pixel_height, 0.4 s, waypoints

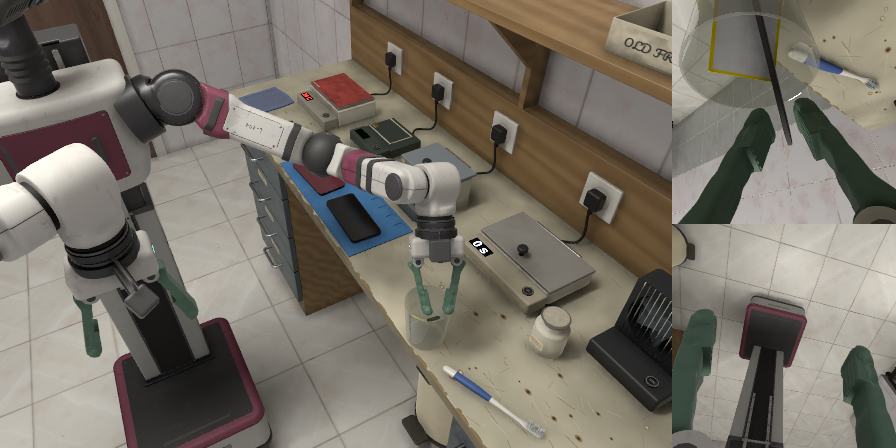R -261 482 372, 0 100 0, -90 0 -44, 100. L 136 685 547, 0 84 -55, 100 0 0, 18. Camera 808, -4 67 75, 100 5 0

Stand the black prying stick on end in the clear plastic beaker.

R141323326 L436283156500500500540
